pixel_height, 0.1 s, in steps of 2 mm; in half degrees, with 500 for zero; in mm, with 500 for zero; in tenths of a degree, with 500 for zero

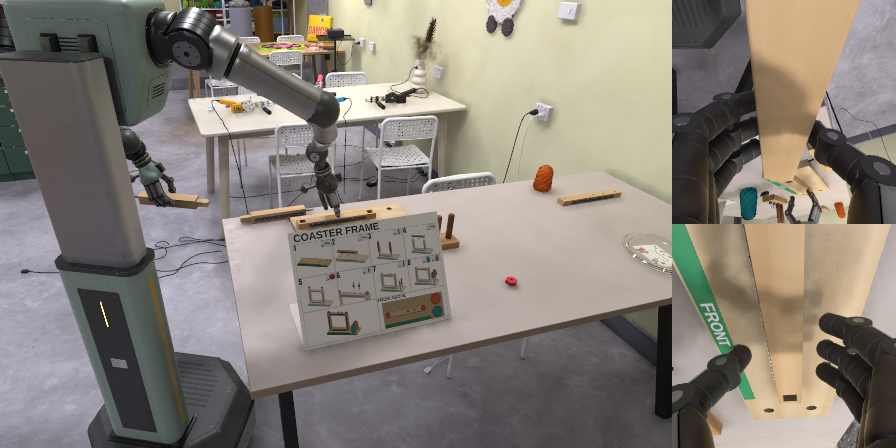R 0 772 1485, 26 96 10, -32 -1 95, 53, tips 0 -36 145, 23 36 146, 0 34 147, -23 34 147. L -578 716 1451, 40 91 10, 14 -17 98, 30, tips 0 24 144, 23 -24 147, 0 -24 147, -23 -24 147. Base. Camera 1594, 0 49 87, 100 -1 0

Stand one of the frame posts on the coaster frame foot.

R333206414500500500503t500499500i500500500m500501500r500502500 L169197439500500500485t500481493i500511497m500511497r500511497 B500500500
